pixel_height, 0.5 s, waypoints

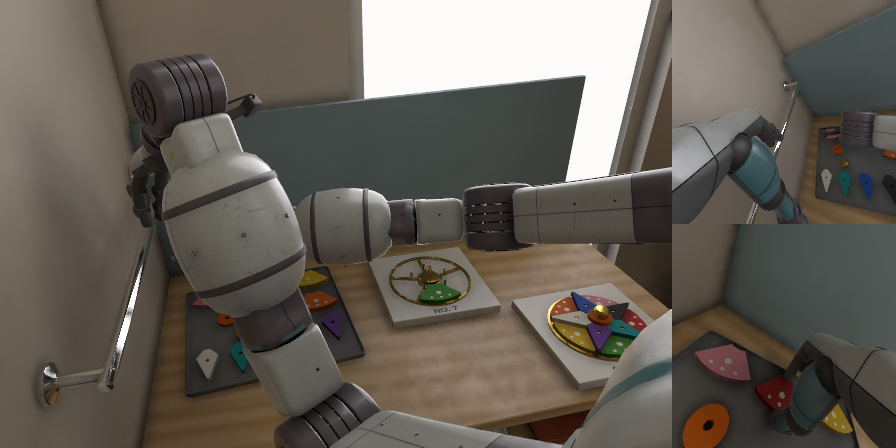R -218 698 929, 0 100 2, -17 -2 98, 34, tips 21 20 153, 21 95 155, 8 54 93. L -256 362 641, 0 100 0, 74 0 -67, 119, tips 21 14 152, 30 -130 154, 6 -130 154. Base. Camera 723, -3 50 87, 100 5 0

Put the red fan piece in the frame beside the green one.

R258285029500500500484t501506499i501495499m500499496 L179225361t500500500i500500500m500500500 B500500500
